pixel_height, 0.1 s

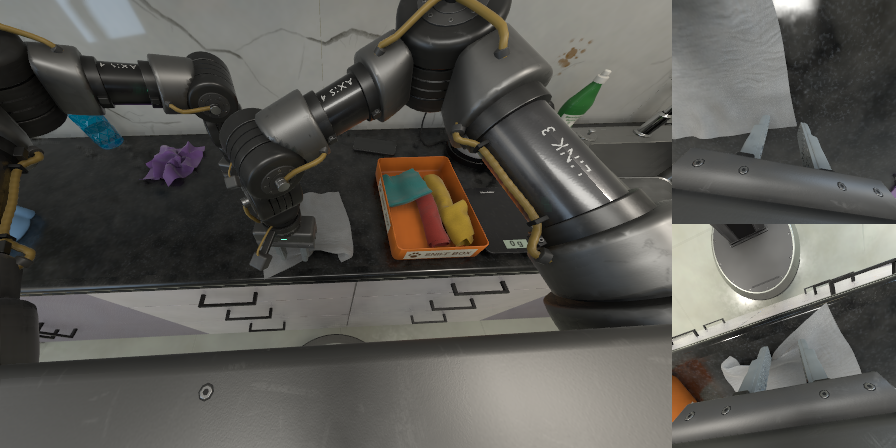R -94 464 227, 1 100 -3, -100 1 6, 38. L -214 470 413, 1 100 0, -98 1 21, 40. Base. Head -3 56. Camera 522, 0 83 56, 100 0 0

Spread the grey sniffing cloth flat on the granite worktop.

R286256053501482501500 L258194049500490501500 B500500500
